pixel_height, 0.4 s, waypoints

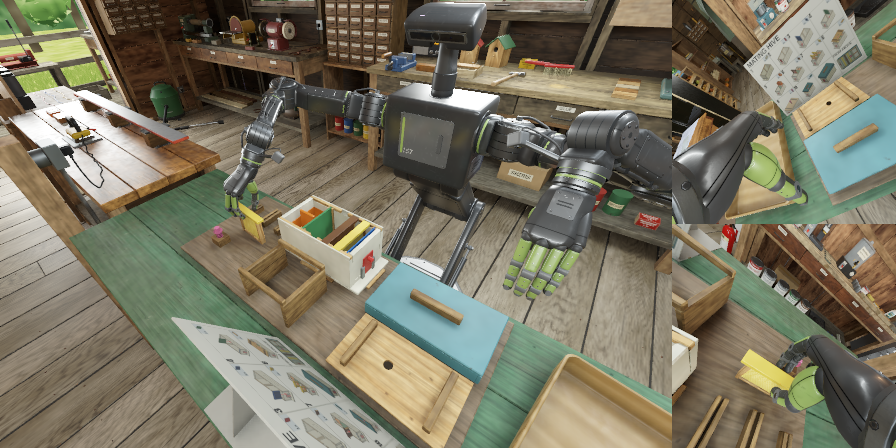R -290 535 730, 0 100 0, -69 0 -72, 30, tips 15 24 124, 24 69 125, 6 69 125, -10 40 66, -22 39 60. L 301 393 356, 0 100 0, 64 0 77, 96, tips 15 12 123, 21 -106 124, 4 -106 125, -13 -107 122, -28 -104 102. Base. Camera 646, -3 63 77, 100 4 0

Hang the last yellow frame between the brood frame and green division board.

R246210111499499500488t500506500i500492500m500494500r500500500l500500499 L522263252500499500500 B500500500
